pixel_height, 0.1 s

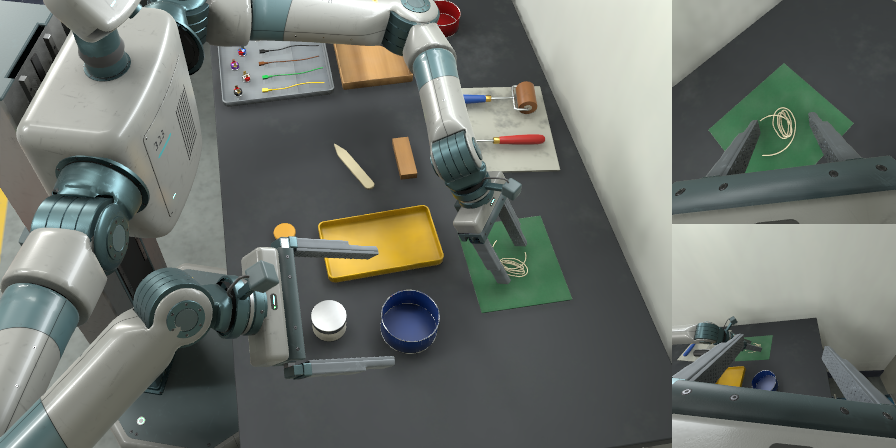R 31 812 435, 84 49 26, 12 29 -95, 128. L 301 1162 719, 47 85 -24, -47 0 -88, 80. Camera 1191, -2 82 57, 100 2 0

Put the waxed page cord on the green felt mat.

R372305379500500500500 L505244066500500500500
